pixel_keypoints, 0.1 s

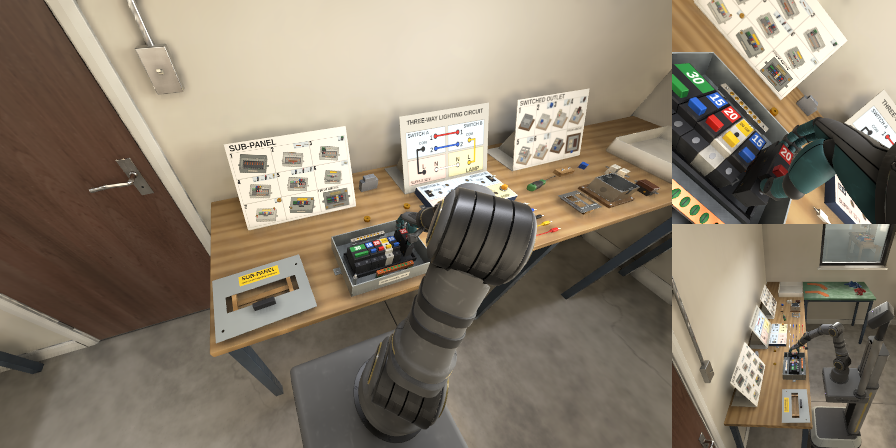R 212 35 762, 0 68 74, -32 -70 64, 43, tips 13 11 105, 18 66 105, 3 67 105. Base. Camera 682, 0 -68 -74

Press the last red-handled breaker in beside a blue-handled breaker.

R576474501570525507563508495t501518497i500489499m500494499 B500500500
